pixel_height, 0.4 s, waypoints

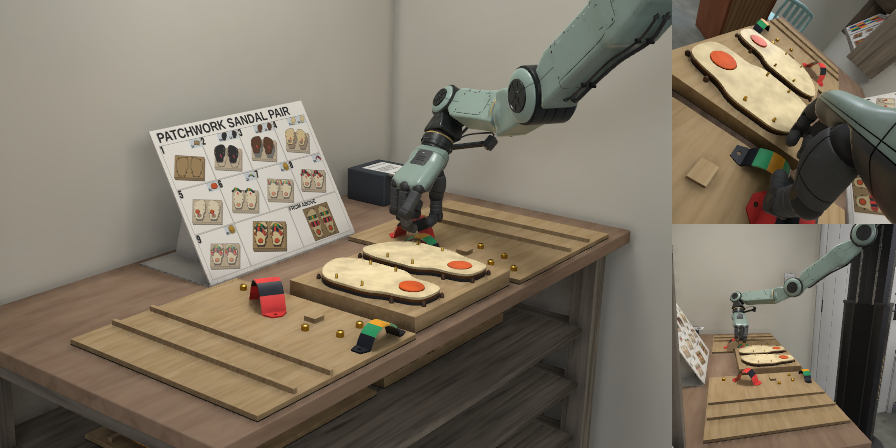R 171 621 1988, -3 100 -3, -63 -4 -78, 22, tips 22 28 129, 22 85 130, 8 52 90, -13 48 80. Base. Camera 673, 0 29 96, 100 -1 0

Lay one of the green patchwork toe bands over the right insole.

R419240029501500500500t500500500i500500500m500500500r500500500 B500500500
